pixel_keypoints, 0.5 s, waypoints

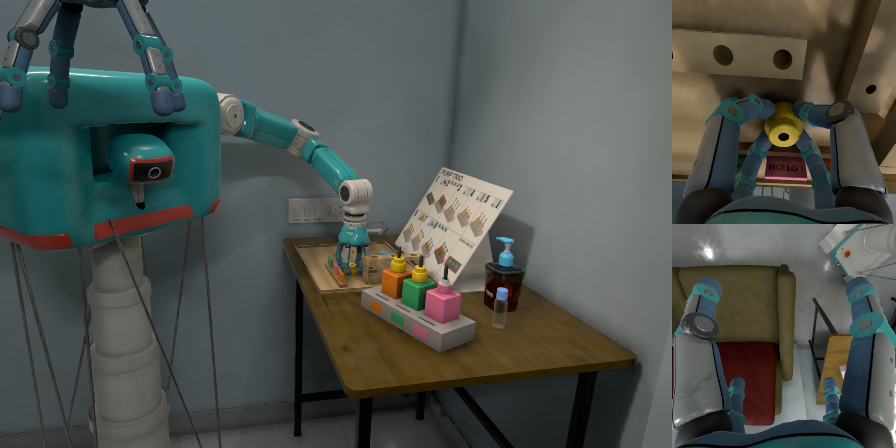R -193 -105 396, -3 97 26, 54 -20 82, 126, tips 0 -73 123, 72 0 123, 0 72 123, -72 0 123. L 45 123 1295, -3 96 26, 89 15 -42, 27, tips 0 19 122, 20 0 122, 0 -21 122, -20 0 122. Base. Camera 1222, 3 -97 -26

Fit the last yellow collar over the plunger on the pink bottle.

R256107500 L518481491521546494511543489t500479488i471500482m500530482r529500482 B500500500
